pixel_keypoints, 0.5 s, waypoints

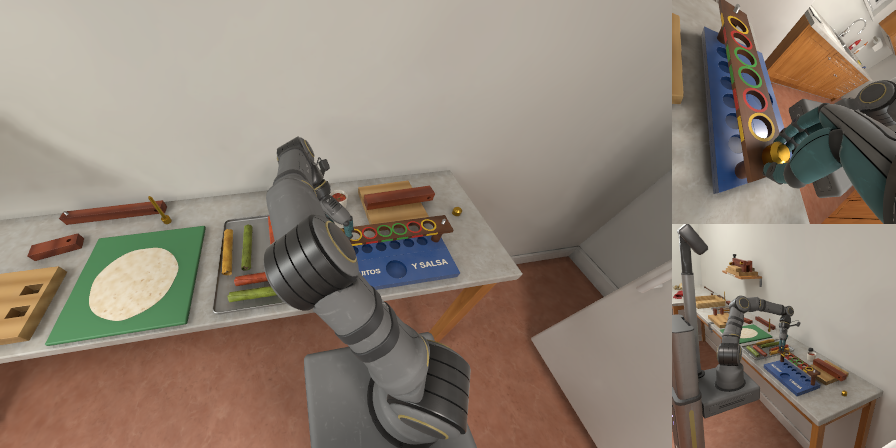R 8 22 660, 1 64 77, 78 48 -41, 20, tips 12 22 104, 18 56 105, 4 55 105. Base. Head -10 50. Camera 630, 0 -64 -77

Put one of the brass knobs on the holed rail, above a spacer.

R502460501494504505509520496t501494500i499507500m500508500 B500500500 E500500
